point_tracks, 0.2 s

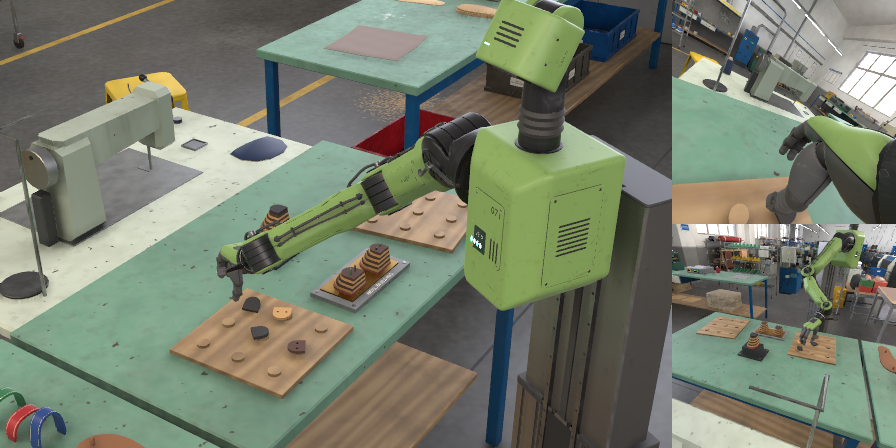R -230 130 2181, -15 72 67, -38 -67 64, 56, tips 15 11 124, 24 83 125, 7 82 126, -10 40 66. Base. Camera 1283, -1 -87 -49
0: (234.2, 243.8, 2.100)
1: (235.2, 295.4, 2.157)
2: (224.2, 270.6, 2.206)
3: (0.015, 0.011, 0.124)
4: (0.024, 0.083, 0.125)
5: (0.007, 0.082, 0.126)
6: (-0.010, 0.040, 0.066)
base: (0.000, 0.000, 0.000)

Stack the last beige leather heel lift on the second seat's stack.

0: (245.9, 242.2, 2.121)
1: (250.5, 292.9, 2.180)
2: (231.2, 271.3, 2.220)
